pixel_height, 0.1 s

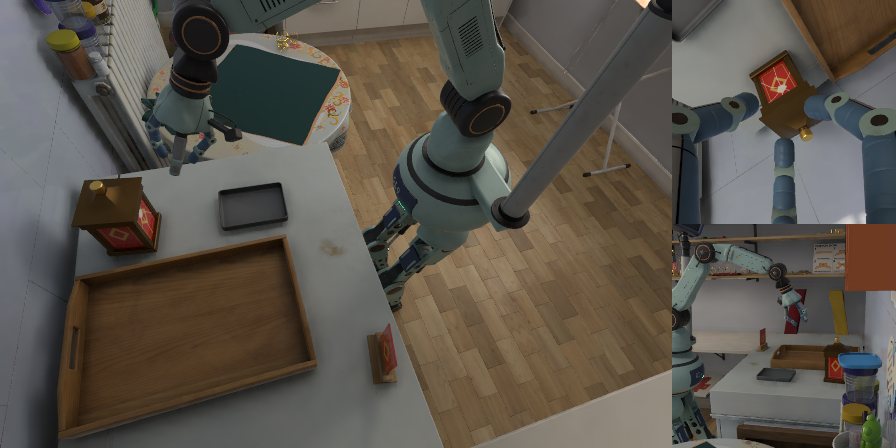R -260 503 444, -36 91 -19, -70 -41 -58, 40, tips 0 -31 146, 23 14 146, -23 14 146. Base. Camera 775, 6 85 53, 100 -7 0

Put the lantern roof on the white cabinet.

R155161265494517505504t500500500i503502501m497502501 B500500500
